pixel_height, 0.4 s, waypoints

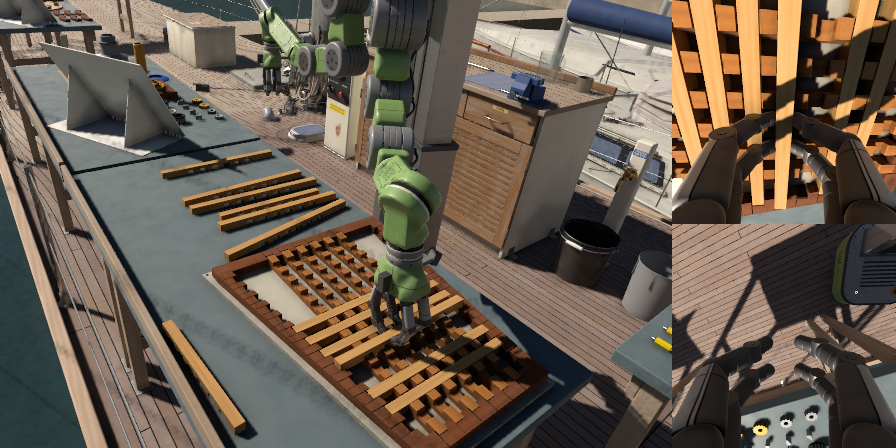R -207 547 1834, 0 100 0, 28 0 -96, 23, tips 18 -19 146, 18 19 146, -18 19 146, -18 -19 146. L 152 594 620, 6 100 -7, 60 -9 -79, 11, tips 18 14 145, 18 -14 146, -18 -14 145, -18 13 146. Base. Camera 633, 4 52 85, 100 -7 0

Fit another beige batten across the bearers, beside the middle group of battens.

R271089086500500500499t500500501i500500500m500500500r500500500 L396333031509500506489t500475487i500537476m500536477r500464478 B500500500
